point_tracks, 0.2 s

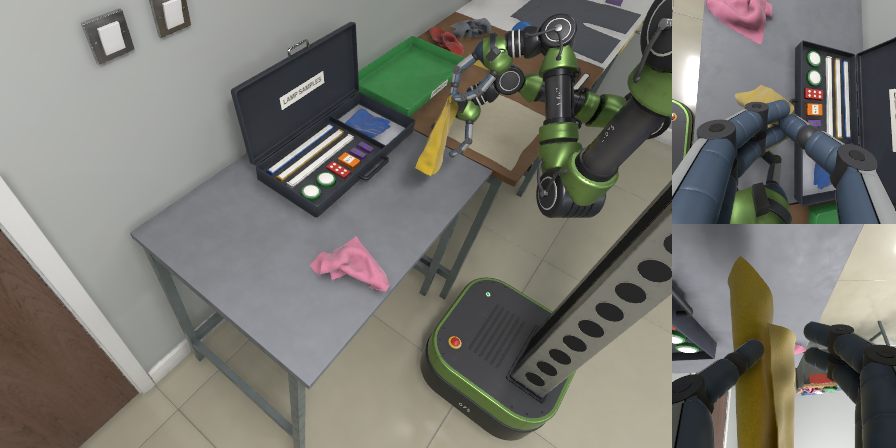R 307 -213 1237, -37 89 26, 84 44 -30, 32, tips 0 -25 145, 12 24 147, -12 24 146. L 291 -313 1061, -63 64 44, -67 -73 11, 0, tips 0 5 145, 12 -4 147, -12 -5 148. Base. Camera 1761, 5 -63 -77
0: (463.9, 106.1, 1.206)
1: (436.1, 143.5, 1.245)
2: (453.2, 150.8, 1.229)
3: (0.000, -0.025, 0.145)
4: (0.012, 0.024, 0.147)
5: (-0.012, 0.024, 0.146)
10: (495.2, 52.3, 1.007)
11: (453.0, 90.0, 1.062)
12: (458.8, 95.8, 1.059)
13: (0.000, 0.005, 0.145)
14: (0.012, -0.004, 0.147)
15: (-0.012, -0.005, 0.148)
base: (0.000, 0.000, 0.000)

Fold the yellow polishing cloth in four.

0: (463.5, 107.1, 1.204)
1: (435.8, 144.5, 1.243)
2: (452.8, 151.8, 1.227)
3: (0.000, -0.025, 0.146)
5: (-0.012, 0.024, 0.147)
10: (495.2, 52.2, 1.007)
11: (453.0, 89.9, 1.062)
12: (458.9, 95.7, 1.060)
13: (0.000, -0.006, 0.140)
14: (0.012, 0.006, 0.143)
15: (-0.012, 0.006, 0.143)
